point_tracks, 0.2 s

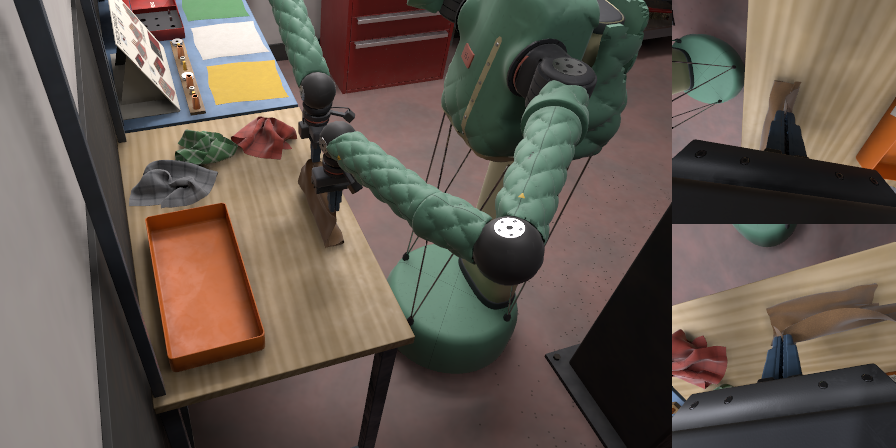R -56 -183 1586, -5 69 72, 31 70 -65, 2. L -5 -46 1485, -5 69 72, -95 18 -24, 2. Base. Camera 2011, 5 -69 -72
0: (315.7, 119.0, 1.499)
1: (313.1, 152.9, 1.593)
2: (315.5, 157.9, 1.578)
10: (335.5, 168.8, 1.399)
11: (328.9, 205.6, 1.483)
12: (337.2, 204.1, 1.488)
base: (0.000, 0.000, 0.000)

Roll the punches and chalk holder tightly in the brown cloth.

0: (319.7, 119.0, 1.504)
1: (317.1, 152.8, 1.597)
2: (319.3, 157.7, 1.583)
10: (339.5, 169.1, 1.403)
11: (333.1, 205.7, 1.487)
12: (340.7, 204.3, 1.492)
